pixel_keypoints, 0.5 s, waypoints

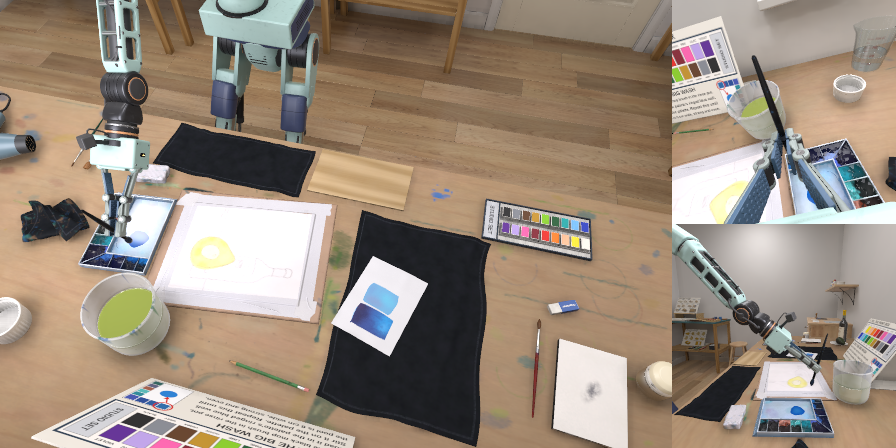R -454 5 945, -11 99 10, -99 -12 11, 8. Base. Camera 936, -2 -55 -84

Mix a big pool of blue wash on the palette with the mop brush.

R266441377268539379257536379 B500500500
